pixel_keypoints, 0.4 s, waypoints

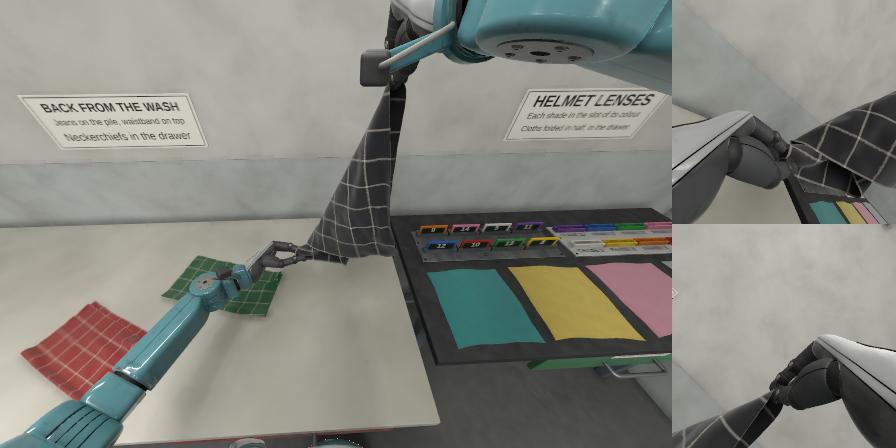R 77 -194 305, -2 12 99, -12 -99 11, 0, tips 14 42 125, 21 50 126, 2 46 124. L -89 86 605, 100 7 4, -2 70 -71, 0, tips 17 -46 122, 24 -53 125, 7 -47 125. Base. Head 0 42. Camera 1501, 0 -74 -67

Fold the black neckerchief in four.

R645163607590310566588290566t505531485i497479490m502493496 L394523436443541466444531466t502478489i495519491m498509495 B500501500 E500501
